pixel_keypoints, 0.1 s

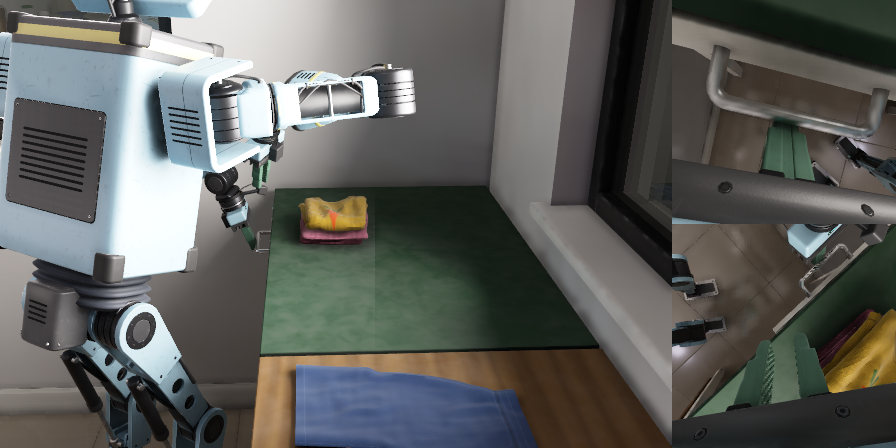R -180 -105 1738, -14 76 63, 45 -52 73, 20. L -225 56 2001, 37 85 38, 7 38 -92, 0. Base. Camera 1533, 0 -93 -38

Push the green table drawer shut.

R428370500420439500428427500 L403471501422528500422524500 B500500500
